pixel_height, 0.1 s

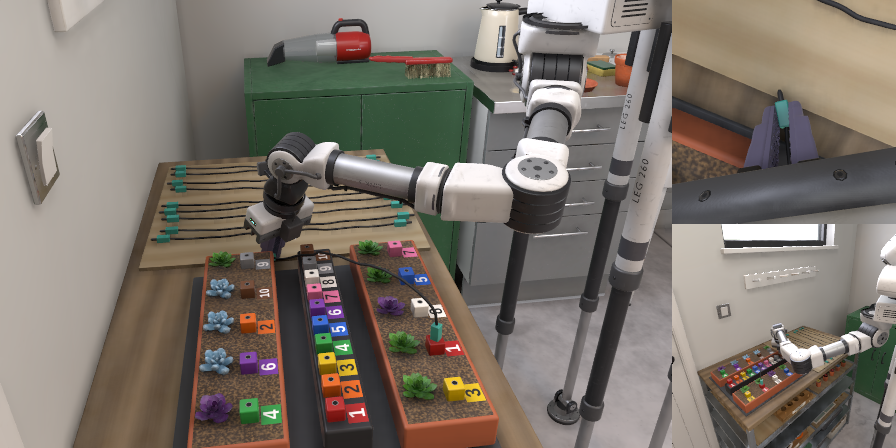R -124 582 944, -24 94 26, 75 1 66, 11. Base. Camera 609, -1 48 87, 100 1 0

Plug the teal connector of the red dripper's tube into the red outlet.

R269249036498502499489 B500500500
